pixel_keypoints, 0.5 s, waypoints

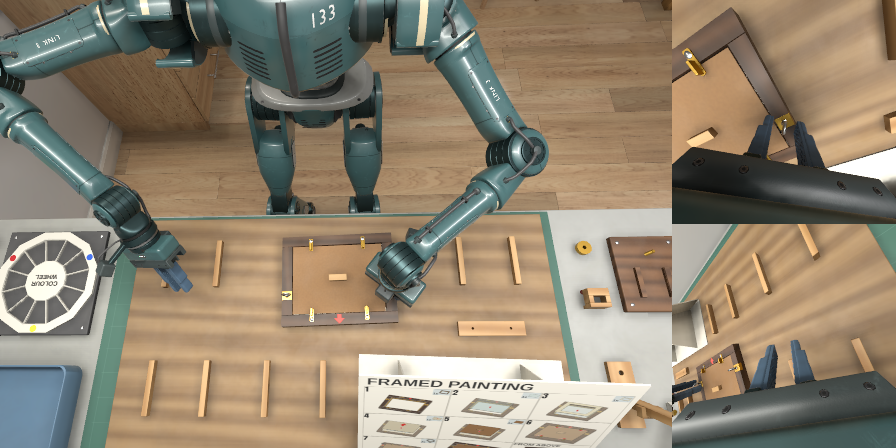R -323 127 844, 34 76 55, -87 4 49, 20. L 119 141 875, 5 35 94, 78 57 -26, 30. Base. Camera 923, -5 -35 -94

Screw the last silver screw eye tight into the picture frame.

R311526500 L559577500564587511544604489 B500500500
